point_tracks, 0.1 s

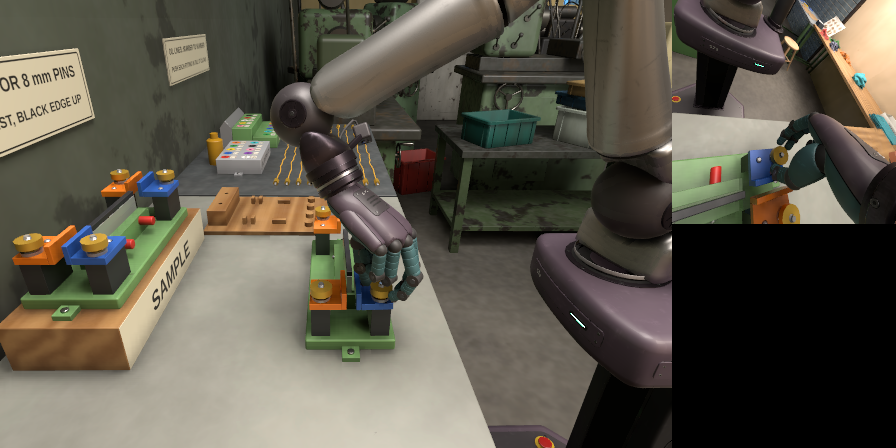R 59 78 549, -1 90 44, 84 25 -49, 30, tips 16 25 124, 24 70 126, 6 70 125, -10 40 66, -21 39 60. Base. Camera 408, 1 -90 -44
0: (386.0, 197.9, 0.496)
1: (363.5, 276.0, 0.561)
2: (397.3, 288.1, 0.536)
3: (0.016, 0.025, 0.124)
4: (0.024, 0.070, 0.126)
5: (0.006, 0.070, 0.125)
6: (-0.010, 0.040, 0.066)
7: (-0.021, 0.039, 0.060)
base: (0.000, 0.000, 0.000)

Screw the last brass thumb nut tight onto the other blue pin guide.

0: (385.7, 198.2, 0.496)
1: (362.9, 276.2, 0.561)
2: (397.4, 288.4, 0.536)
3: (0.014, 0.026, 0.124)
4: (0.024, 0.067, 0.126)
5: (0.006, 0.068, 0.125)
